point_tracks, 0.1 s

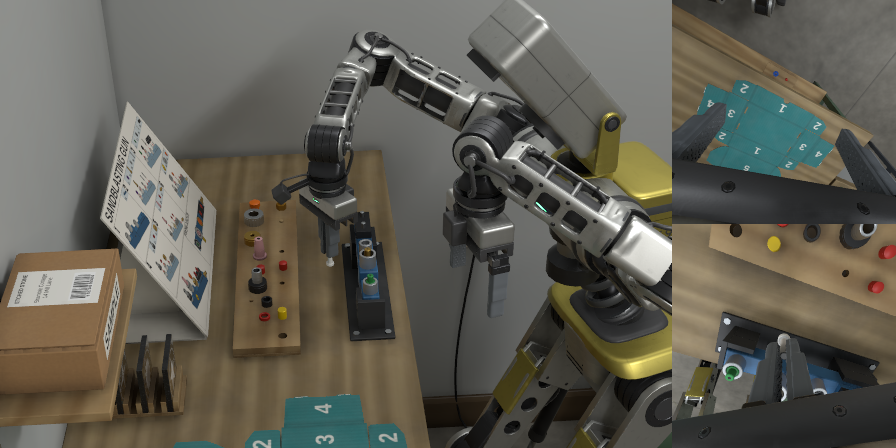R -12 42 1969, 2 84 54, -57 -43 70, 7. L 188 78 1500, 3 84 55, 32 51 -80, 110. Camera 1244, -3 -84 -55
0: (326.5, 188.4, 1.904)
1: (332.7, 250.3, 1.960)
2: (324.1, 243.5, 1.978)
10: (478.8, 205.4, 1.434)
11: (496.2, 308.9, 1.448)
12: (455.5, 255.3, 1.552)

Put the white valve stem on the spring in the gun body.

0: (346.2, 173.5, 1.936)
1: (351.8, 234.3, 1.993)
2: (344.0, 228.5, 2.010)
10: (478.8, 205.3, 1.434)
11: (496.2, 308.8, 1.448)
12: (455.5, 255.2, 1.552)
